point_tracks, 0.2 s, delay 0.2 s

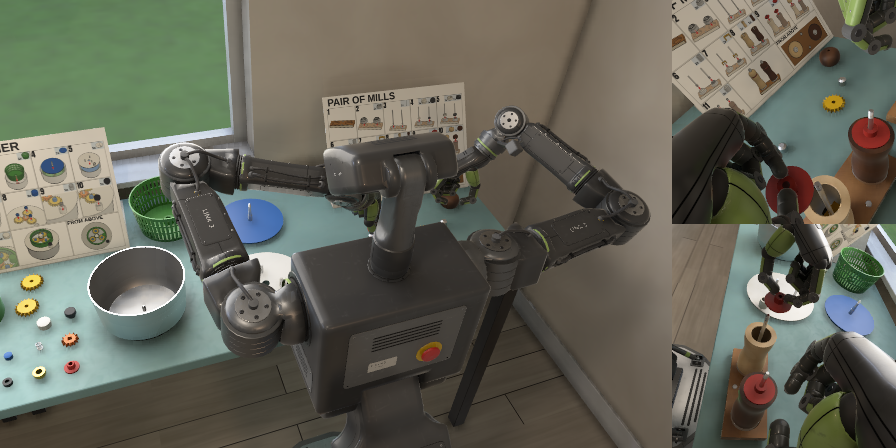R 265 -42 1349, -6 90 42, -100 -4 -4, 13, tips 17 27 106, 17 67 108, 6 44 74, -10 40 66, -21 40 59. L 92 5 1323, 24 75 61, -16 65 -74, 3, tips 18 -33 107, 19 -58 109, 7 -44 66, -10 -42 59, -21 -41 53. Base. Camera 1079, 6 -74 -67
0: (459.4, 154.3, 1.298)
1: (459.0, 205.0, 1.349)
2: (444.6, 204.3, 1.348)
3: (0.017, 0.027, 0.106)
4: (0.017, 0.067, 0.108)
5: (0.006, 0.044, 0.074)
6: (-0.010, 0.040, 0.066)
7: (-0.021, 0.040, 0.059)
10: (365.1, 182.4, 1.250)
11: (375.6, 228.6, 1.315)
12: (376.8, 221.8, 1.332)
13: (0.018, -0.033, 0.107)
14: (0.019, -0.058, 0.109)
15: (0.007, -0.044, 0.066)
16: (-0.010, -0.042, 0.059)
17: (-0.021, -0.041, 0.053)
base: (0.000, 0.000, 0.000)

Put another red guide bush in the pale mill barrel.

0: (459.4, 154.3, 1.298)
1: (458.9, 205.0, 1.349)
2: (444.6, 204.3, 1.348)
4: (0.017, 0.066, 0.108)
5: (0.006, 0.044, 0.073)
7: (-0.022, 0.040, 0.059)
10: (367.1, 183.3, 1.251)
11: (379.7, 228.7, 1.315)
12: (380.6, 222.7, 1.330)
13: (0.018, -0.036, 0.105)
14: (0.019, -0.053, 0.106)
16: (-0.010, -0.041, 0.059)
